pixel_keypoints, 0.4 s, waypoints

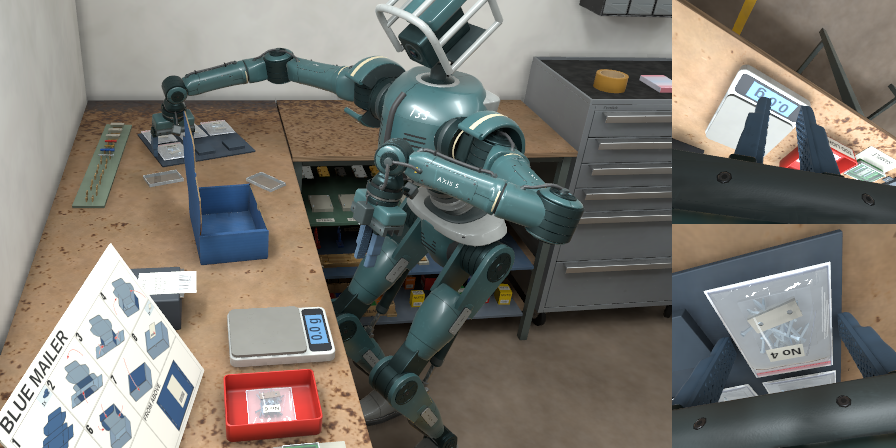R -483 -222 2116, -19 71 68, -87 20 -45, 92. L 57 63 1389, -24 89 39, 51 45 -73, 24. Base. Camera 913, 6 -87 -50

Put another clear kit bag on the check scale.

R338335499353381498320389500 L544464500 B500500500
